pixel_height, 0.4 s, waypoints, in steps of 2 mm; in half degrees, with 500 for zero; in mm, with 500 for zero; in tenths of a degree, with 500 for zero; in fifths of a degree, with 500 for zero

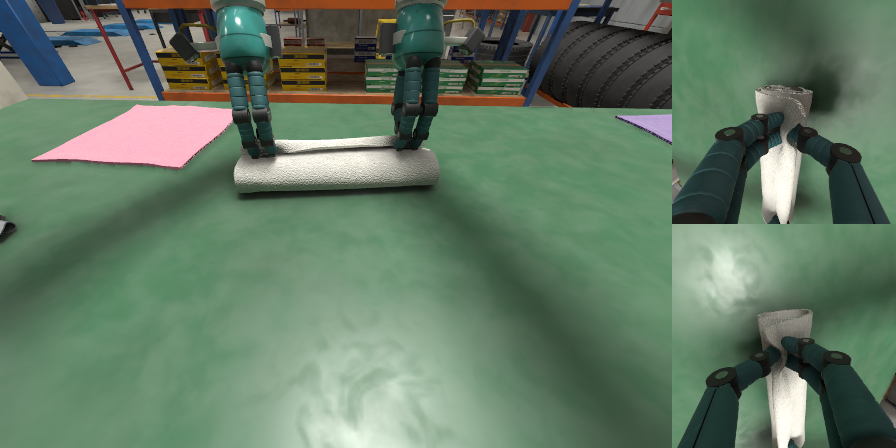R 101 163 356, 0 95 -32, 10 -32 -94, 0, tips 0 -12 145, 12 5 147, -12 6 147. L -102 164 339, 6 94 -32, -8 33 94, 1, tips 0 11 145, 12 -7 147, -12 -6 147. Base. Head 0 43. Camera 1040, 0 68 73, 100 0 0

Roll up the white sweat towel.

R404136438502500501539t500483500i500522500m500522499 L262142437502500500538t500518500i500479499m500479500 B500500500
